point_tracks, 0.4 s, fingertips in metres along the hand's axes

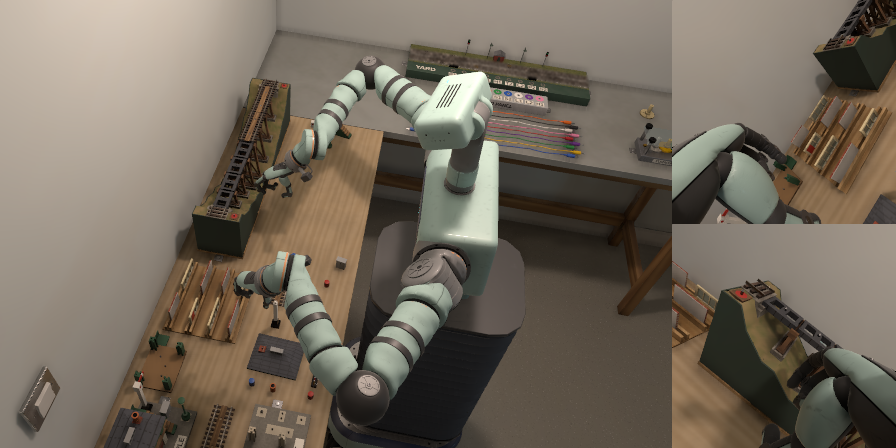R -172 -76 1698, -10 78 61, -98 -17 6, 27, tips 13 12 90, 13 67 91, 6 36 63. L -187 165 1365, -7 65 76, 90 36 -23, 39, tips 13 -4 104, 13 -74 105, 5 -36 62. Base. Camera 1394, 7 -64 -76
0: (274.3, 158.6, 1.624)
1: (281.0, 196.8, 1.696)
2: (264.4, 194.1, 1.699)
3 thumb: (0.013, 0.012, 0.090)
4 index: (0.013, 0.067, 0.091)
5 middle: (0.006, 0.036, 0.063)
10: (248.7, 265.4, 1.274)
11: (262.3, 302.6, 1.359)
12: (239.2, 292.3, 1.372)
13 thumb: (0.013, -0.004, 0.104)
14 index: (0.013, -0.074, 0.105)
15 middle: (0.005, -0.036, 0.062)
base: (0.000, 0.000, 0.000)

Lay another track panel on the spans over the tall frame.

0: (278.2, 202.6, 1.584)
1: (284.9, 239.3, 1.658)
2: (267.6, 236.2, 1.661)
10: (248.6, 265.7, 1.274)
11: (262.2, 302.8, 1.358)
12: (239.2, 292.5, 1.372)
13 thumb: (0.013, -0.003, 0.104)
